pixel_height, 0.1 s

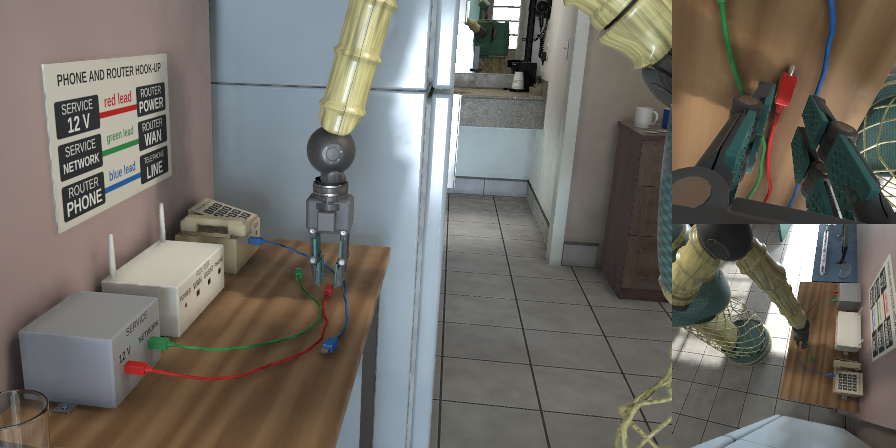R -2 442 1206, 1 100 0, 99 -1 -15, 27. Base. Camera 490, 1 28 96, 100 -2 0

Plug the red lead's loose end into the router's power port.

R326282030500499500500 B500500500
